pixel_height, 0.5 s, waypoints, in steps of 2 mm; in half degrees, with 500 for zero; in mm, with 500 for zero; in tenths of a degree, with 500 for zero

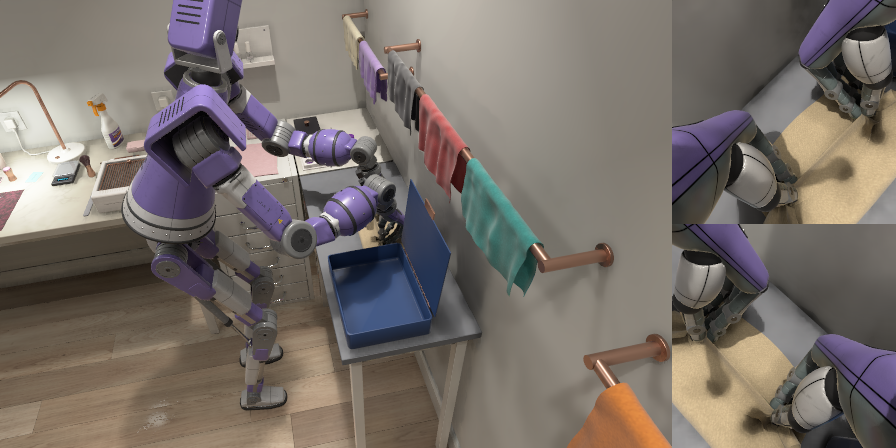R 87 1009 1098, -34 94 -5, 85 33 41, 0, tips 14 39 125, 21 49 125, 4 49 126, -12 47 122. L 67 1009 1218, -34 94 -5, -94 -33 10, 0, tips 15 -37 125, 21 -49 125, 4 -47 126, -12 -47 122. Base. Camera 1757, -4 65 76, 100 6 0

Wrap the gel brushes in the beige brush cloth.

R383235374500500500522t501490499i500516500m500517499r500519500 L375211374500500500523t500509499i500483500m500483500r500482500 B500500500
